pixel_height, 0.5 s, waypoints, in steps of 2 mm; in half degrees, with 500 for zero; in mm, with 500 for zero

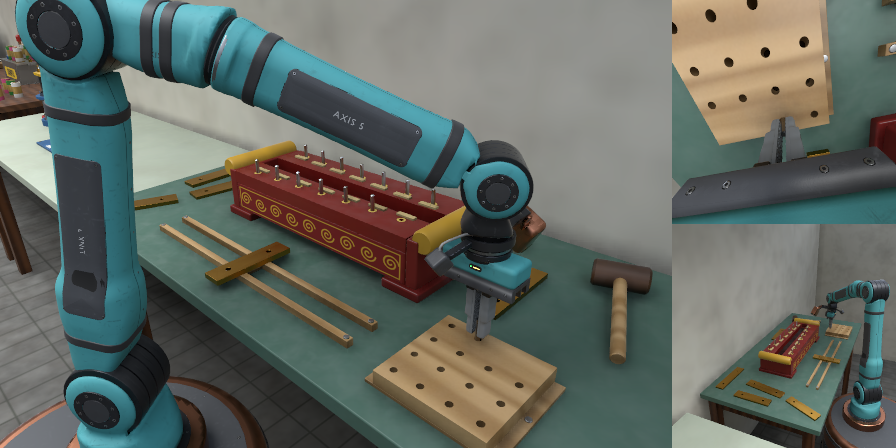R 190 467 619, 0 100 0, -69 0 72, 7. Camera 1280, -1 43 90, 100 3 0

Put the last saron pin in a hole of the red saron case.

R480295431500500500493
